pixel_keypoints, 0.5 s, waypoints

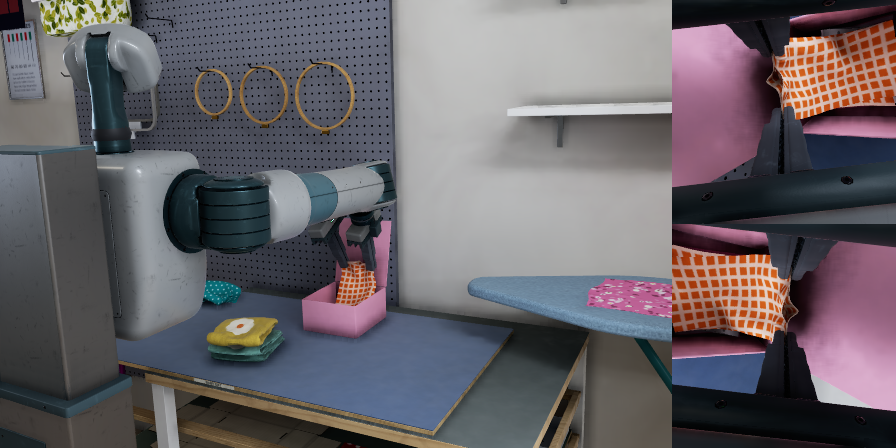R 100 118 1889, 17 78 60, 45 -60 66, 2. L 24 112 1928, 35 80 49, -41 60 -69, 2. Base. Camera 657, -4 -98 -20

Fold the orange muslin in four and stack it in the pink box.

R525530494533573503534568499 L489526495506569504508564500 B500500500
